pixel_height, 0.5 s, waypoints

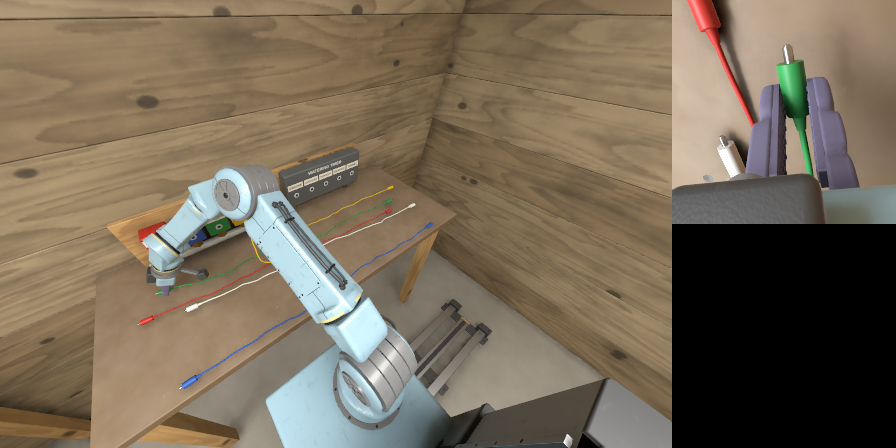R -515 615 349, -40 90 -19, -44 0 90, 13. Base. Camera 665, 0 69 72, 100 0 0

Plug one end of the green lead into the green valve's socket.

R184270078500563499487
